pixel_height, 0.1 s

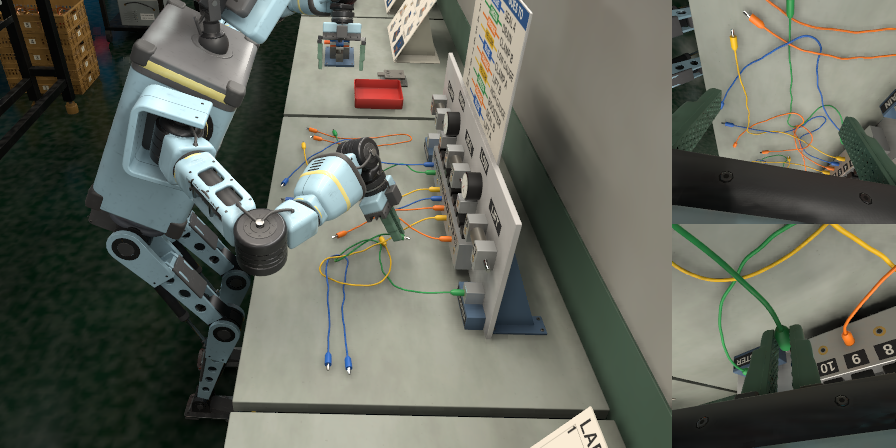R 157 811 1040, 47 87 -17, 33 0 94, 12. L 29 673 1668, -2 94 -35, 100 1 -2, 110. Base. Camera 912, 1 60 80, 100 -2 0

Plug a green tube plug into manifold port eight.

R412226099501478499488 L340065240
